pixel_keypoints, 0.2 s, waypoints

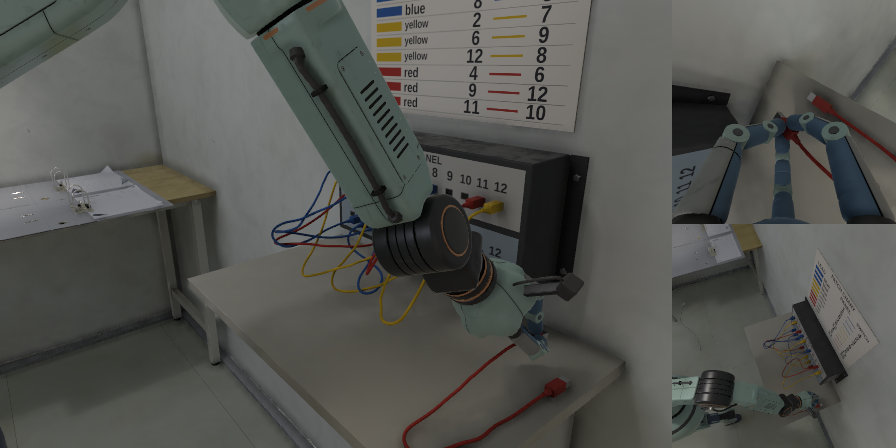R 248 137 622, 65 50 57, -56 83 -8, 6, tips 0 -7 145, 12 5 146, -13 5 146. Base. Camera 414, -3 -94 -34

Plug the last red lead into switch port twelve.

R641593504690641505681661506t500504498i487496493m513496494 B500500500
